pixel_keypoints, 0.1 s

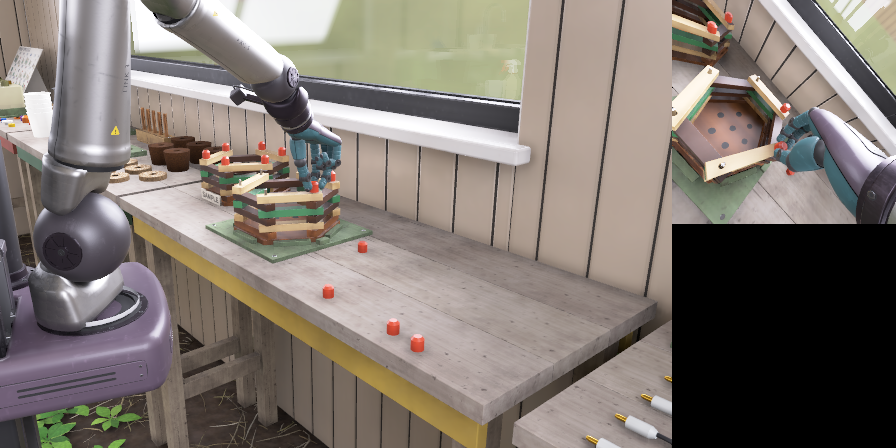R -46 -76 1161, 2 93 35, 54 -31 78, 9, tips 17 41 124, 22 66 126, 3 63 125, -10 40 66, -22 39 60. Base. Camera 422, -1 -95 -32

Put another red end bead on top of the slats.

R472343500471441503478437497t500506498i500497499m500497499r500501500l500500500 B500500500
